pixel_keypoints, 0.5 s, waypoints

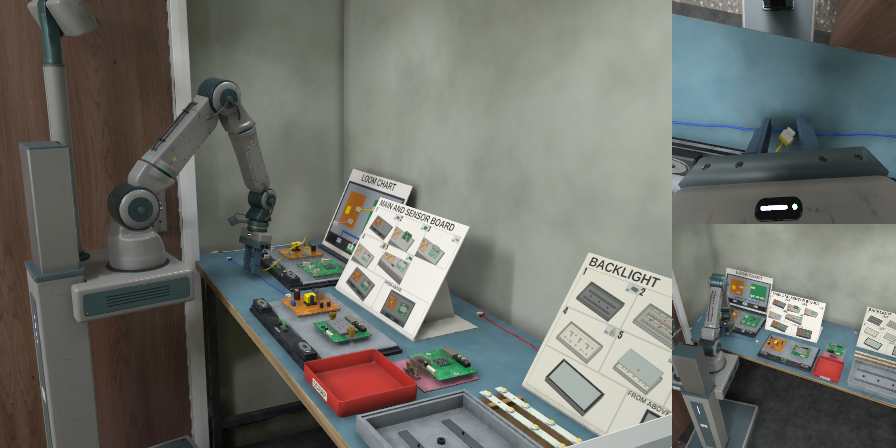R -268 139 1961, -17 98 8, -64 -18 74, 36. Base. Camera 1431, 0 -97 -23

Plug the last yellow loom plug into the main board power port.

R426500504418558501413553500 B500500501
